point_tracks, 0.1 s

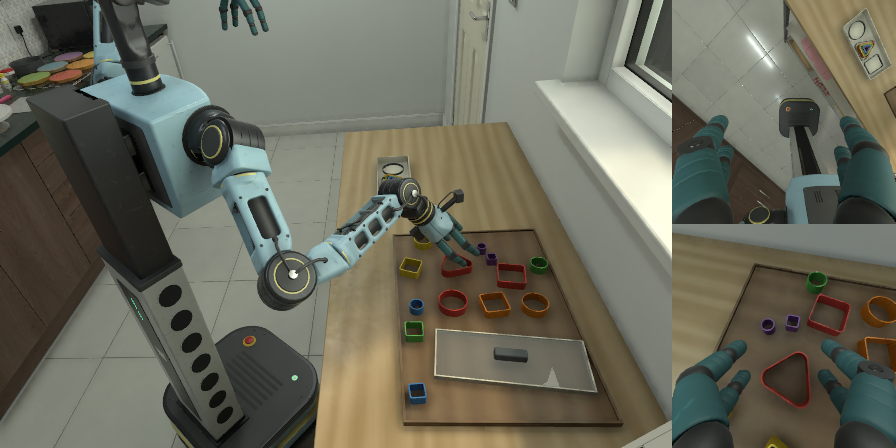R 286 46 1054, 70 48 52, 18 58 -79, 76, tips 19 -46 131, 19 46 131, -19 46 131, -19 -46 131. L -250 -538 1241, 10 79 60, 73 35 -59, 112, tips 19 66 131, 19 -66 131, -19 -66 131, -19 66 131. Base. Camera 775, -10 -79 -60
0: (427.6, 217.3, 0.992)
1: (450.7, 230.4, 1.092)
2: (467.3, 256.2, 1.016)
3: (0.019, -0.046, 0.131)
4: (0.019, 0.046, 0.131)
5: (-0.019, 0.046, 0.131)
6: (-0.019, -0.046, 0.131)
10: (232.8, -24.3, 1.169)
11: (258.6, 27.5, 1.202)
12: (228.9, 22.7, 1.280)
13: (0.019, 0.066, 0.131)
14: (0.019, -0.066, 0.131)
15: (-0.019, -0.066, 0.131)
16: (-0.019, 0.066, 0.131)
base: (0.000, 0.000, 0.000)

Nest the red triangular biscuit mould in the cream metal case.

0: (427.8, 218.7, 0.991)
1: (451.1, 231.8, 1.091)
2: (467.7, 257.7, 1.014)
3: (0.019, -0.047, 0.131)
10: (232.7, -24.3, 1.169)
11: (258.5, 27.5, 1.202)
12: (228.8, 22.7, 1.280)
